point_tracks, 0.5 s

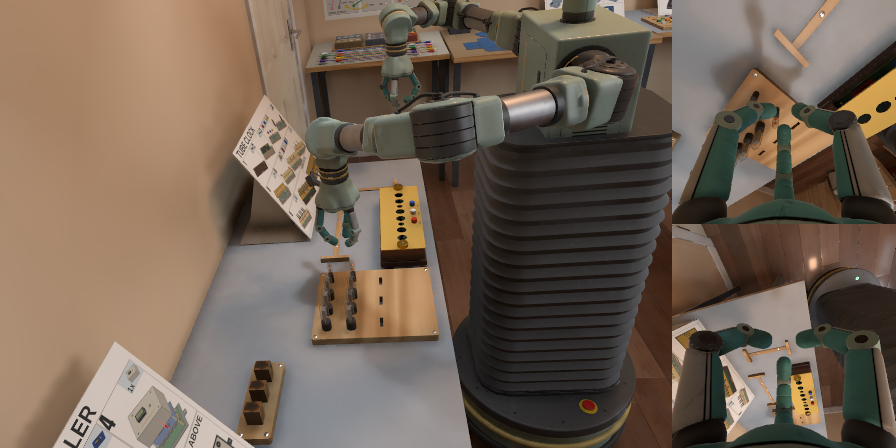R 190 -363 1504, 11 83 54, 66 34 -67, 30, tips 0 -23 132, 20 11 133, -20 11 133. L 15 30 1105, 12 83 54, 36 -54 76, 22, tips 0 19 147, 16 -10 147, -17 -10 146. Base. Camera 732, -11 -83 -54
0: (396.1, 63.1, 1.439)
1: (391.8, 101.5, 1.521)
2: (404.2, 104.5, 1.487)
3: (0.000, -0.023, 0.132)
4: (0.020, 0.011, 0.133)
5: (-0.020, 0.011, 0.133)
10: (335.3, 189.5, 1.040)
11: (345.1, 231.2, 1.121)
12: (338.5, 241.8, 1.089)
13: (0.000, 0.019, 0.147)
14: (0.016, -0.010, 0.147)
15: (-0.017, -0.010, 0.146)
base: (0.000, 0.000, 0.000)

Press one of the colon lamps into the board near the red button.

0: (396.1, 63.1, 1.439)
1: (391.8, 101.5, 1.521)
2: (404.2, 104.6, 1.487)
5: (-0.019, 0.012, 0.133)
10: (319.1, 206.1, 1.018)
11: (329.5, 247.6, 1.098)
12: (323.2, 258.9, 1.066)
